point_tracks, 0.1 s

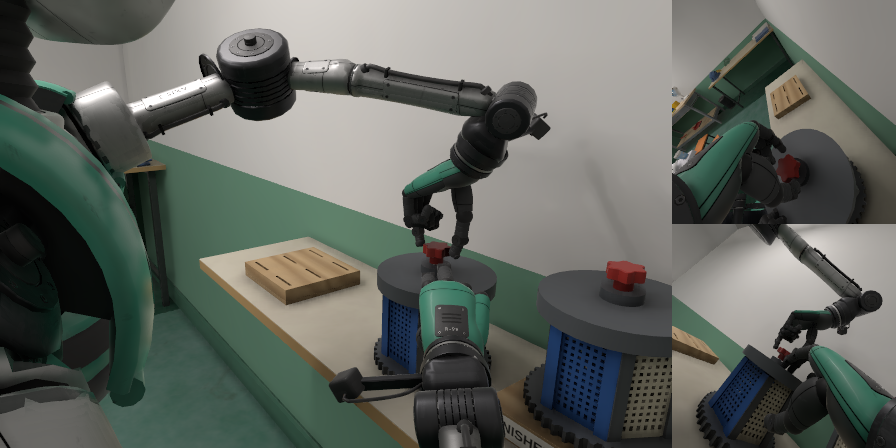R 128 124 627, 16 30 94, 8 -95 29, 70, tips 15 4 125, 23 89 125, 6 89 125, -10 40 66, -21 39 59. L 147 28 707, 0 96 29, 65 22 -72, 30, tips 15 -16 124, 15 -78 126, 6 -43 74, -10 -40 66, -21 -39 59. Base. Camera 413, -1 -96 -28
0: (438.1, 306.0, 0.514)
1: (433.3, 354.8, 0.614)
2: (434.9, 284.5, 0.640)
3: (0.015, 0.004, 0.125)
4: (0.023, 0.089, 0.125)
5: (0.006, 0.089, 0.125)
6: (-0.010, 0.040, 0.066)
7: (-0.021, 0.039, 0.059)
10: (441.5, 160.1, 0.672)
11: (450.1, 246.4, 0.689)
12: (422.7, 237.9, 0.725)
13: (0.015, -0.016, 0.124)
14: (0.015, -0.078, 0.126)
15: (0.006, -0.043, 0.074)
16: (-0.010, -0.040, 0.066)
17: (-0.021, -0.039, 0.059)
base: (0.000, 0.000, 0.000)

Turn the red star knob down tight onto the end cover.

0: (438.7, 312.0, 0.518)
1: (433.8, 356.4, 0.618)
2: (435.4, 297.7, 0.642)
4: (0.023, 0.075, 0.125)
5: (0.006, 0.081, 0.125)
10: (442.1, 160.5, 0.673)
11: (450.3, 246.8, 0.689)
12: (423.2, 238.3, 0.725)
15: (0.006, -0.044, 0.074)
